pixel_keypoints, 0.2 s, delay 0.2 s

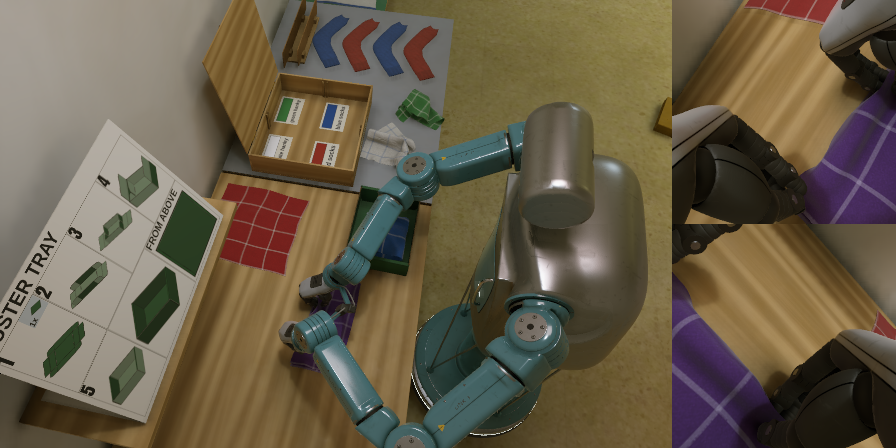R -45 208 1322, 13 53 84, -98 -3 17, 4, tips 16 36 125, 21 54 126, 5 57 126. L -74 297 1205, 24 61 75, 84 25 -48, 0, tips 14 -43 124, 22 -52 126, 4 -54 125. Base. Camera 1256, 0 -52 -85

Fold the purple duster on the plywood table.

R477588500487617501480616500t499508499i500493499m500491499 L453648500473686499464679502t500497499i500502499m500500500 B500500500
